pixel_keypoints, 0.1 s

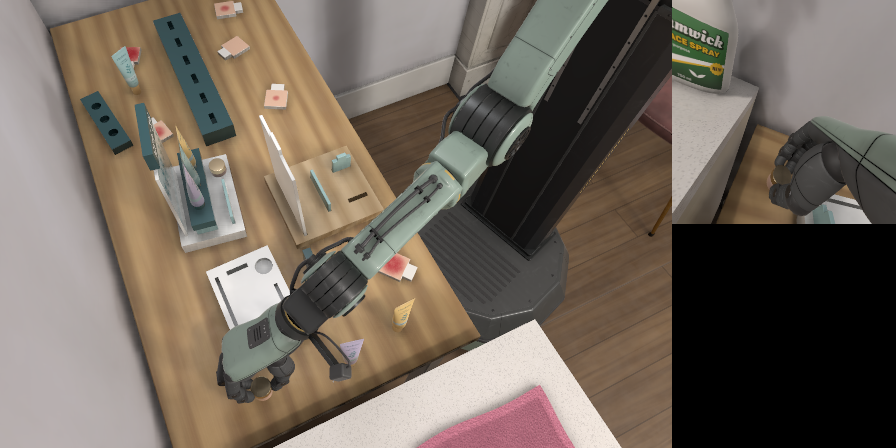R -120 258 844, -1 63 78, -98 16 -13, 25, tips 19 33 149, 31 77 150, 8 77 150, -13 51 67. Base. Camera 934, 0 -48 -88

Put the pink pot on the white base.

R418650481434703482415706485t501512497i499495499m500494498r500500500
